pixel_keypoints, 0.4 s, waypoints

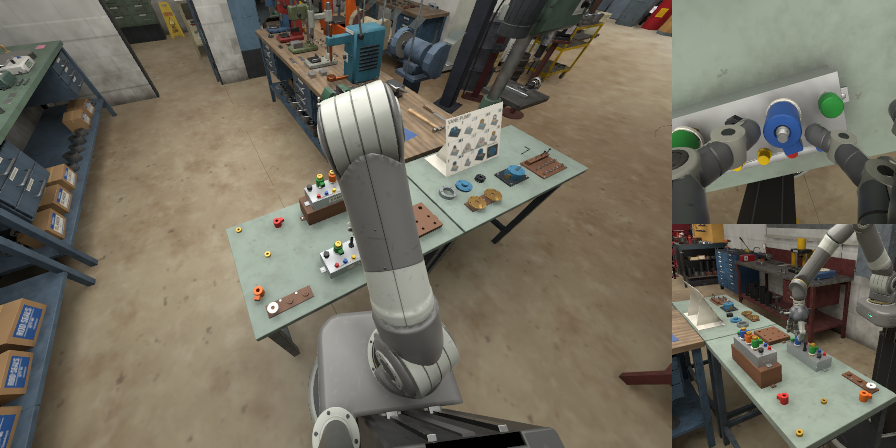R 120 33 907, -1 59 81, 99 -10 9, 40, tips 0 -34 176, 30 100 174, 0 30 178, -30 103 173. Base. Camera 868, 0 -59 -81

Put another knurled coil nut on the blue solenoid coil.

R523475462511507464529503469t500499500i500523484m500502500r500519486 B500500500
